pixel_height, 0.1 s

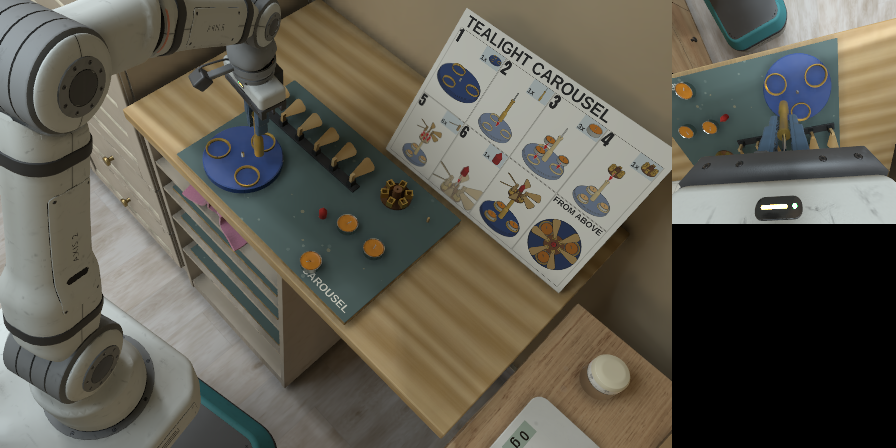R -82 798 685, 0 100 0, -59 0 80, 15. Camera 938, 6 85 52, 100 -7 0

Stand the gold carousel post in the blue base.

R242120135501478501486
